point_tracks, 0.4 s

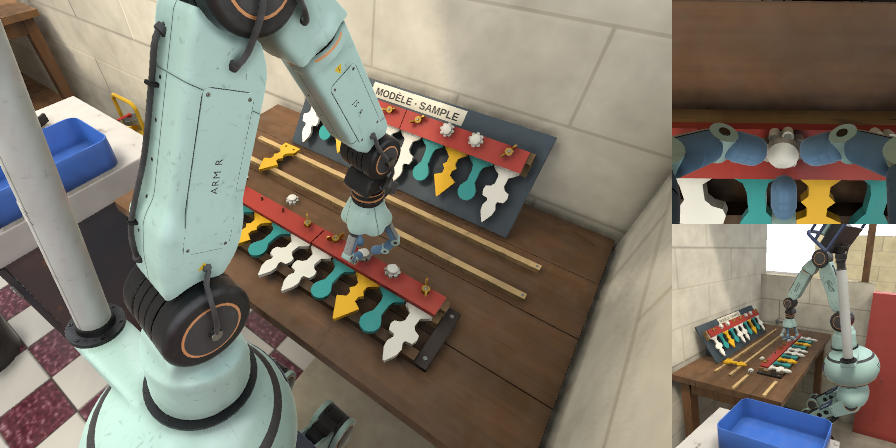R 59 57 813, 1 70 71, 39 65 -65, 26, tips 0 -21 132, 18 10 133, -18 10 133. Base. Camera 676, -2 -70 -71
0: (365.8, 208.5, 0.727)
1: (358.7, 243.2, 0.828)
2: (368.4, 258.5, 0.798)
3: (0.000, -0.021, 0.132)
4: (0.018, 0.010, 0.133)
5: (-0.018, 0.010, 0.133)
base: (0.000, 0.000, 0.000)

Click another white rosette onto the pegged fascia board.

0: (354.1, 189.0, 0.729)
1: (347.4, 226.2, 0.828)
2: (358.9, 240.2, 0.800)
4: (0.018, 0.010, 0.132)
5: (-0.018, 0.010, 0.132)
